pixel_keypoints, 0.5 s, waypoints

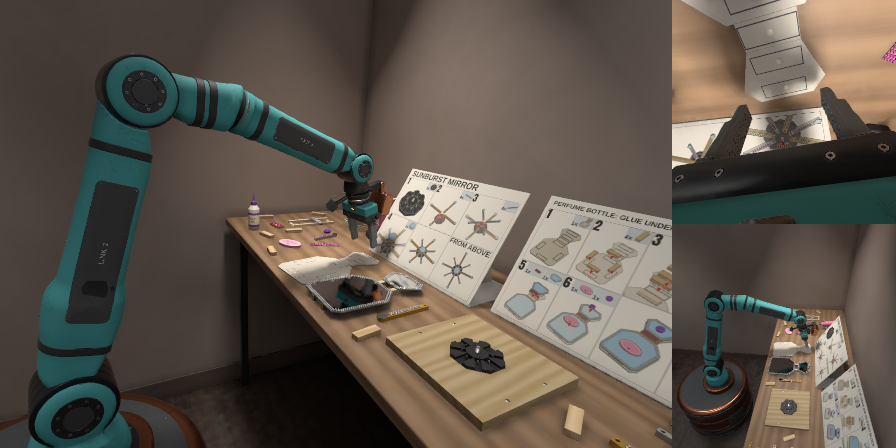R 83 46 1125, 15 90 40, -58 -25 77, 79. Base. Camera 408, 6 -96 -27

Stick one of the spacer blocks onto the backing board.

R508478478515546463495530466 B500500500
